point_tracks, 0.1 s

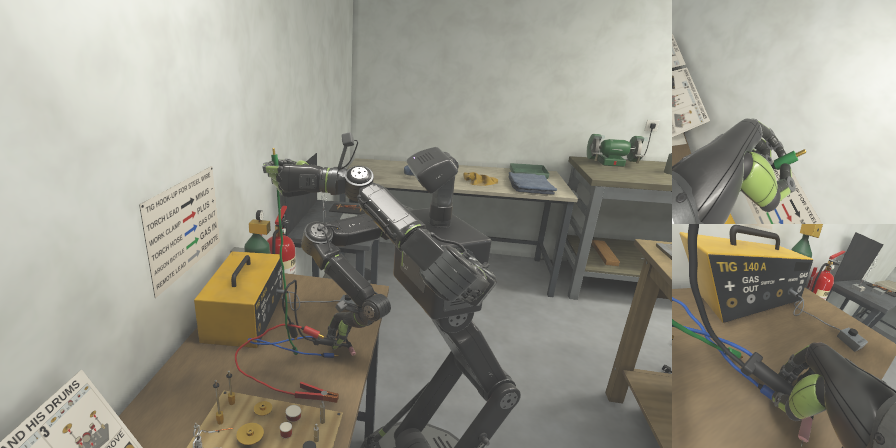R -9 375 1438, -38 90 21, -37 -36 86, 13, tips 15 32 124, 21 61 125, 5 60 125, -13 60 121, -27 59 109. L -156 -147 1104, -69 -34 64, 73 -26 64, 2, tips 18 -34 106, 18 -56 109, 7 -45 62, -10 -43 56, -22 -42 51. Base. Camera 947, 1 -92 -38
0: (346.8, 309.2, 1.413)
1: (334.0, 345.0, 1.423)
2: (330.1, 338.9, 1.452)
3: (0.015, 0.032, 0.124)
4: (0.021, 0.061, 0.125)
5: (0.005, 0.060, 0.125)
6: (-0.013, 0.060, 0.121)
7: (-0.027, 0.059, 0.109)
10: (302.5, 176.2, 1.027)
11: (274.3, 161.7, 1.111)
12: (267.1, 163.3, 1.097)
13: (0.018, -0.034, 0.106)
14: (0.018, -0.056, 0.109)
15: (0.007, -0.045, 0.062)
16: (-0.010, -0.043, 0.056)
17: (-0.022, -0.042, 0.051)
base: (0.000, 0.000, 0.000)

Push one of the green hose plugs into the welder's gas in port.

0: (346.8, 309.0, 1.413)
1: (333.3, 343.7, 1.429)
2: (330.9, 340.0, 1.446)
3: (0.014, 0.062, 0.111)
4: (0.020, 0.043, 0.117)
5: (0.004, 0.054, 0.122)
6: (-0.012, 0.053, 0.118)
10: (305.0, 169.0, 1.029)
11: (275.9, 154.8, 1.111)
12: (269.3, 156.2, 1.098)
13: (0.020, -0.053, 0.094)
14: (0.025, -0.030, 0.085)
15: (0.007, -0.045, 0.063)
16: (-0.011, -0.043, 0.055)
17: (-0.021, -0.041, 0.051)
base: (0.000, 0.000, 0.001)
